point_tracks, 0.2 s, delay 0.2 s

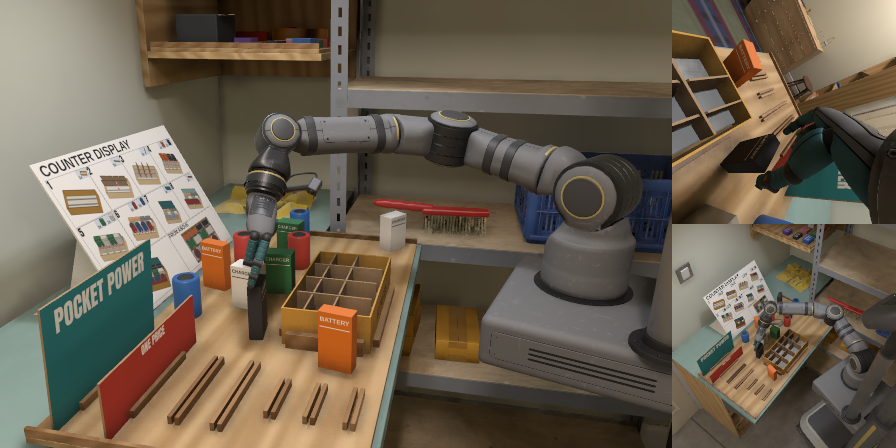R -124 71 869, -21 93 31, -1 32 -95, 45, tips 13 0 105, 13 79 106, 6 37 62. Base. Camera 461, 1 -95 -32
0: (268.3, 195.6, 0.831)
1: (257.6, 261.0, 0.900)
2: (251.3, 277.8, 0.838)
3: (0.013, 0.000, 0.105)
4: (0.013, 0.079, 0.106)
5: (0.006, 0.037, 0.062)
base: (0.000, 0.000, 0.000)

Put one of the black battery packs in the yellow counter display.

0: (269.2, 212.6, 0.840)
1: (258.4, 277.1, 0.904)
2: (252.8, 292.4, 0.851)
3: (0.013, 0.007, 0.105)
4: (0.013, 0.072, 0.106)
